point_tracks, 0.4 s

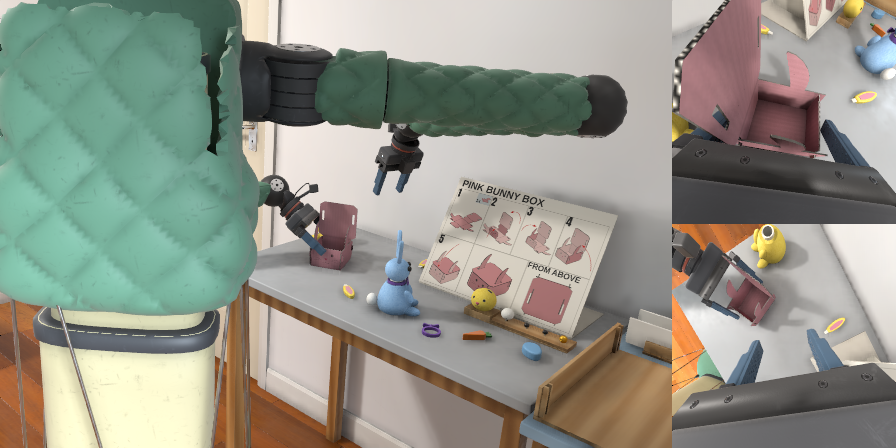R 137 -93 1799, -24 77 58, 85 -12 51, 63. L -23 53 1905, 72 70 -1, -29 28 -91, 110. Camera 707, 6 -95 -32
0: (401.6, 148.8, 1.729)
1: (374.7, 188.9, 1.777)
2: (400.4, 185.9, 1.820)
10: (295.5, 212.0, 1.906)
11: (319.3, 249.9, 1.845)
12: (333.6, 235.4, 1.964)

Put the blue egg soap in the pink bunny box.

0: (401.5, 148.7, 1.728)
1: (374.6, 188.9, 1.777)
2: (400.4, 185.9, 1.819)
10: (279.8, 188.7, 1.898)
11: (301.2, 228.5, 1.843)
12: (315.9, 214.8, 1.962)
